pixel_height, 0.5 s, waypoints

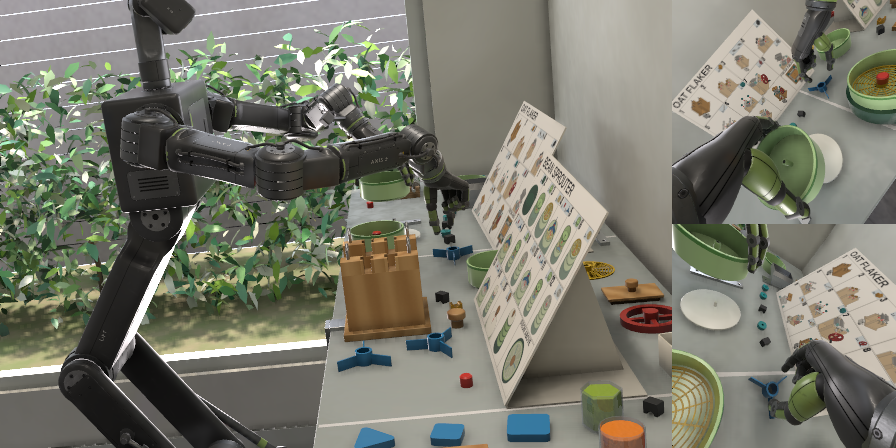R 166 504 1787, -1 100 1, 57 -1 82, 29, tips 15 16 124, 16 77 126, 6 43 74, -10 41 66, -22 39 60. L 55 447 2005, -1 100 0, -92 -1 40, 96, tips 15 16 121, 21 -111 121, 4 -110 125, -13 -106 122, -28 -103 103. Base. Camera 583, -3 26 97, 99 13 0

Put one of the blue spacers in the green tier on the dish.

R450229064500498499499t500501500i500500500m500500500r500500500l500500500 L382181136500500500500t498494501i499505501m501509501r501504501 B500500500
